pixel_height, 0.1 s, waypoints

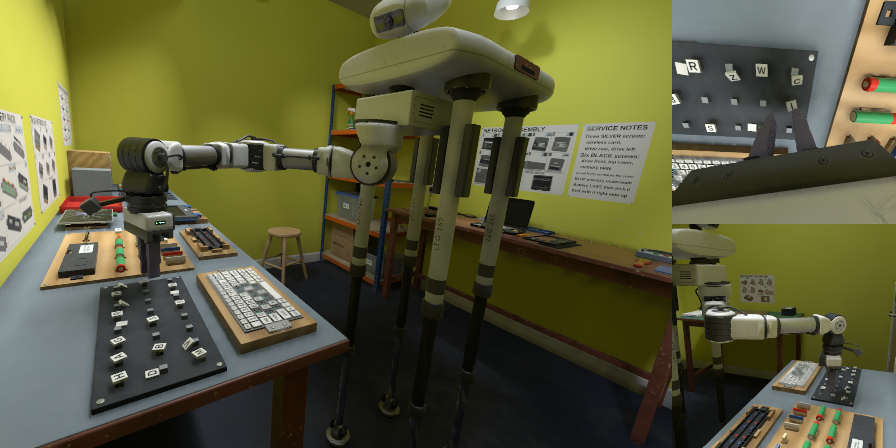R -355 245 581, 0 100 0, -79 0 61, 24. Base. Camera 284, 2 21 98, 100 -8 0

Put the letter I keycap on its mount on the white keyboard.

R143275022500497500500 B500500500
